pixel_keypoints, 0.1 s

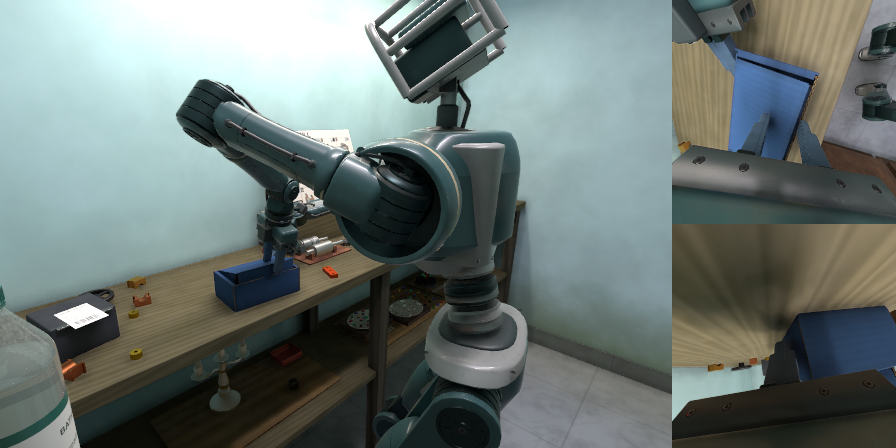R -210 131 1078, -42 77 -48, 84 14 -52, 0. L -162 98 960, -19 87 45, 64 46 -61, 39. Base. Camera 449, 0 -96 -27

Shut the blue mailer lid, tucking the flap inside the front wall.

R447517500423565502430568498 L438493515441564503431552501 B500500500
